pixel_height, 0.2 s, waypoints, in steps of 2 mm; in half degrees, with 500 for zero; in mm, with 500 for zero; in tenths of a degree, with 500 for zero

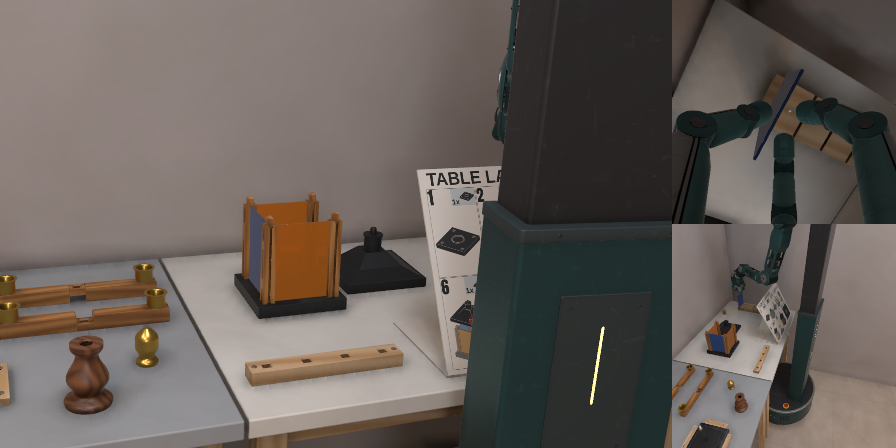R 390 433 1655, 30 94 18, 36 6 -93, 24, tips 0 -20 153, 18 10 153, -18 10 153. Base. Camera 1350, 2 31 95, 100 -5 0

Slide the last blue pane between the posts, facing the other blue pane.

R525187449500501500499t500500500i499499500m500500500 B500500500
